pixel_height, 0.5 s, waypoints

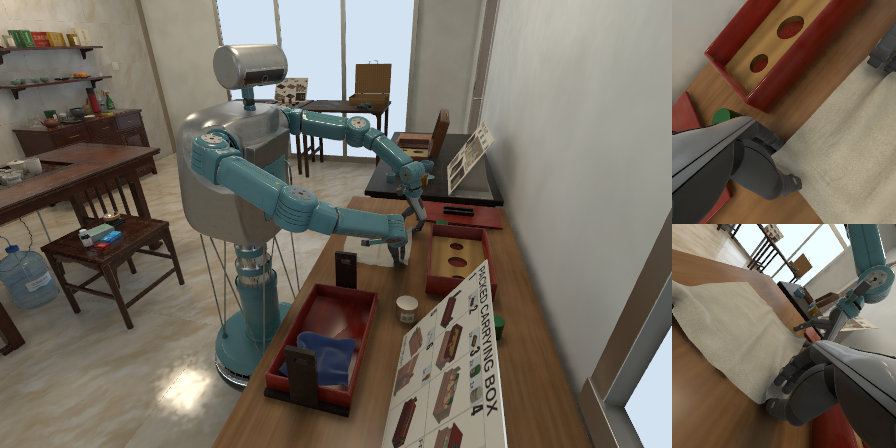R 190 641 954, 16 98 9, 28 -13 95, 20, tips 15 29 124, 22 64 126, 4 62 125. L 249 640 1160, -47 87 17, -81 -50 30, 21, tips 15 -28 125, 21 -65 125, 4 -64 125. Base. Camera 664, -1 47 88, 100 3 0

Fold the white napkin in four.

R397258023500500500506t500498500i499504500m500504500 L404227024500500500505t501502499i500498500m500496500 B500500500
